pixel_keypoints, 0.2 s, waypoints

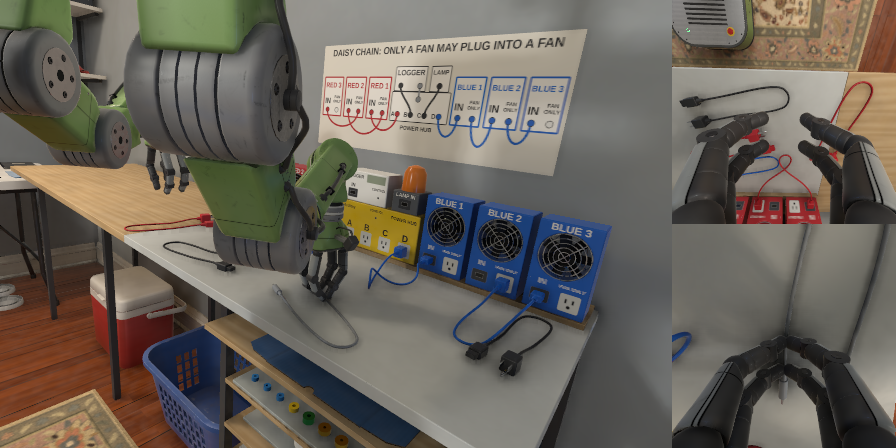R -29 132 775, -9 96 26, -79 9 -60, 0, tips 19 -3 147, 18 8 148, -18 6 148, -18 -6 148. L -410 -95 948, -4 95 32, -75 -24 61, 34, tips 18 25 147, 18 -25 147, -18 -25 147, -18 25 147. Base. Camera 344, 9 -96 -26

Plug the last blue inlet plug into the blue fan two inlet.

R487513507488596508478600504t500507497i500489495m500487494r500512495 L328367500327438502340444497t500500501i500500500m500500500r500500500 B500500500
